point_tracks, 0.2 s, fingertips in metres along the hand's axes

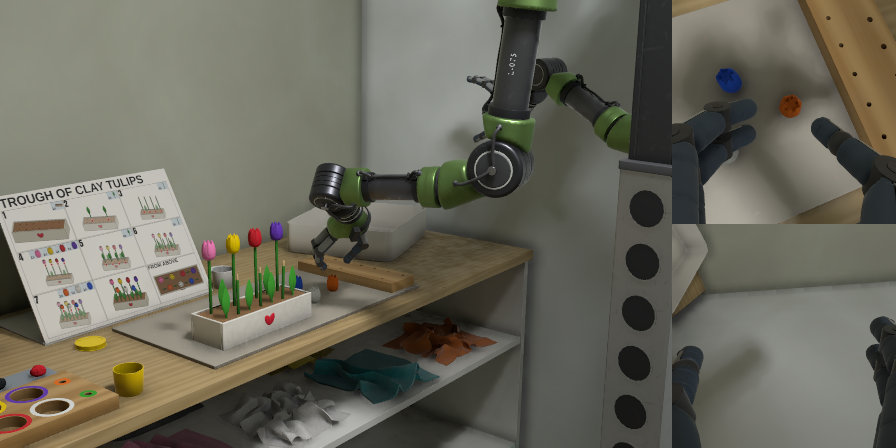R 353 -289 2216, -60 -7 80, -8 -99 -14, 126, tips 0 -75 146, 12 74 147, -12 74 147. L -2 75 1913, -25 68 69, 91 -8 40, 43, tips 0 31 146, 12 -29 146, -12 -30 146. Base. Camera 611, 0 -97 -23
0: (512.3, 105.8, 2.120)
1: (477.6, 136.9, 2.226)
2: (474.3, 78.2, 2.206)
3 thumb: (0.000, -0.075, 0.146)
4 index: (0.012, 0.074, 0.147)
5 middle: (-0.012, 0.074, 0.147)
10: (348.5, 219.9, 1.830)
11: (347.5, 256.5, 1.926)
12: (321.0, 259.2, 1.900)
13 thumb: (0.000, 0.031, 0.146)
14 index: (0.012, -0.029, 0.146)
15 middle: (-0.012, -0.030, 0.146)
base: (0.000, 0.000, 0.000)

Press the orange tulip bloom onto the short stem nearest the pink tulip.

0: (512.4, 105.9, 2.120)
1: (477.7, 136.9, 2.226)
2: (474.5, 78.2, 2.206)
10: (345.4, 222.0, 1.856)
11: (349.2, 260.6, 1.946)
12: (322.1, 263.4, 1.926)
14 index: (0.012, -0.030, 0.146)
